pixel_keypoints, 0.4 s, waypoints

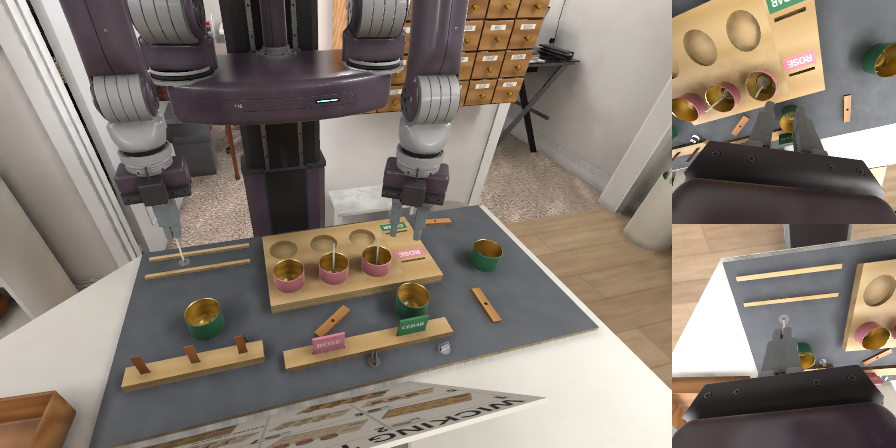R -280 8 590, -2 79 61, 95 -18 26, 2. L 121 8 597, -2 78 62, 97 16 -17, 29. Base. Camera 513, 1 -79 -62

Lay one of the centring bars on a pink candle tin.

R405403440412503448422501446 L651493511643573520617574500 B500500500
